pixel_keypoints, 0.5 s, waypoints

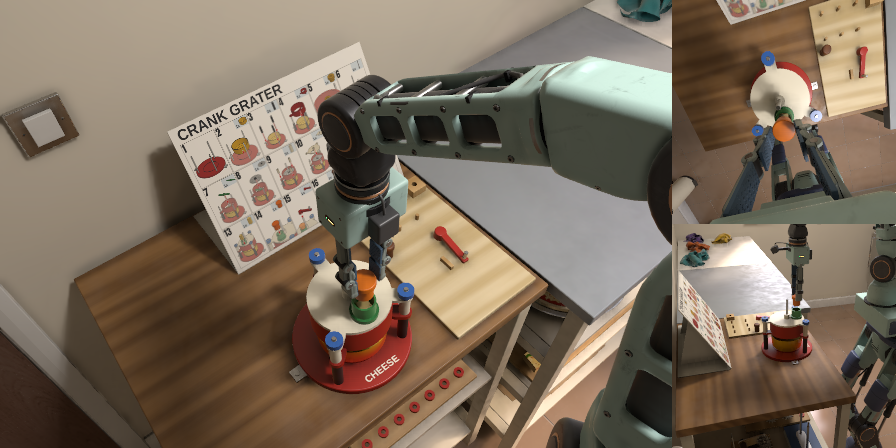R 39 71 783, 5 64 76, 80 -48 35, 36. Base. Camera 889, -5 -64 -77

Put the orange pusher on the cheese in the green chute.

R525494506513590507541562505 B500500500
